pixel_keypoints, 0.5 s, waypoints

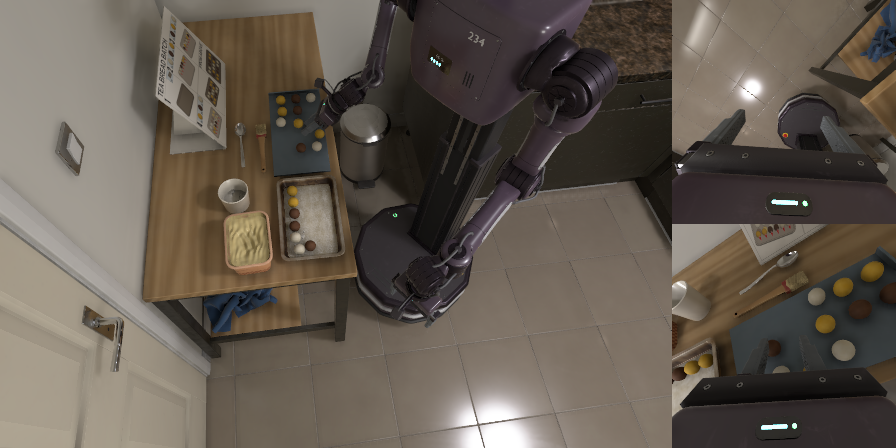R -97 -323 1481, -71 39 58, 16 -72 68, 44. L 195 213 1146, 0 49 87, -68 -64 36, 110. Base. Camera 2014, 1 -49 -87

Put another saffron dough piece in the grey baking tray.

R485324483466367501474352498 L581596500 B500500500
